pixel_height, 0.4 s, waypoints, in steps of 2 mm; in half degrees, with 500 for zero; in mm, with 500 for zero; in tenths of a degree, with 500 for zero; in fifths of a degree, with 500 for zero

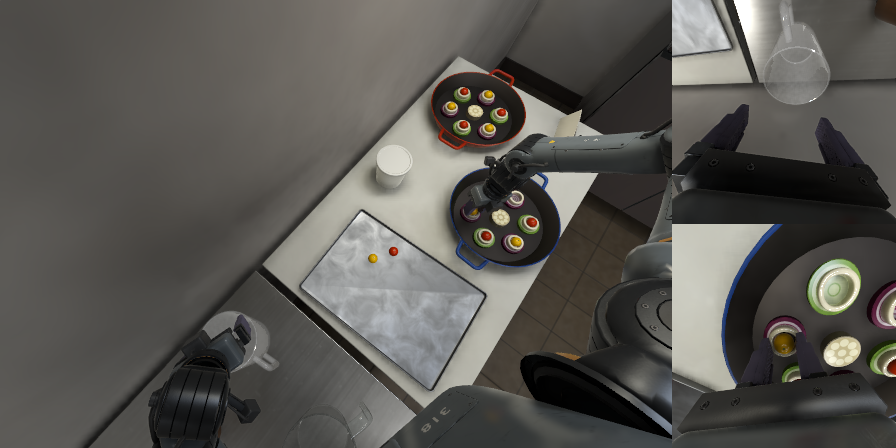R 426 849 383, 0 100 0, 98 0 18, 34. L -219 601 5, -24 91 34, -82 0 -58, 94. Base. Head -35 69. Camera 1893, 0 93 37, 100 0 0

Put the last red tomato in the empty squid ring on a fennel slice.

R468209537499499499500 L217340646 B500500500 E501500
